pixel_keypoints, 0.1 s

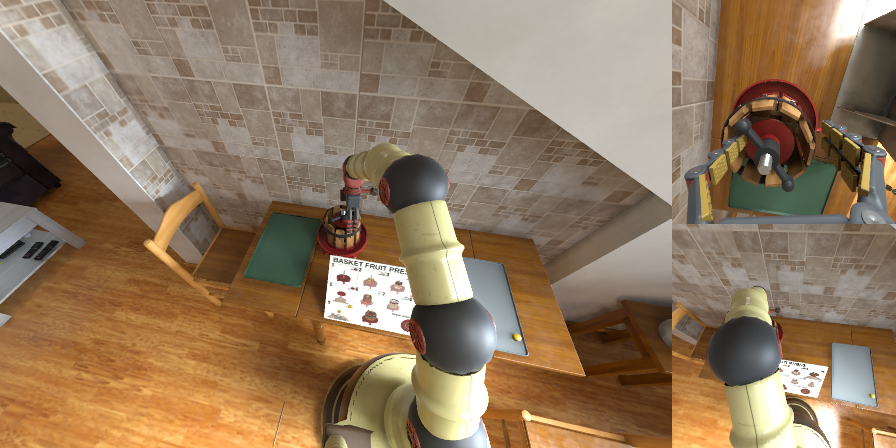R 61 -21 1004, -1 62 79, 6 78 -62, 114. Base. Camera 1749, 0 -61 -79

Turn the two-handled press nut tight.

R515462499512473503516512495 B500500500
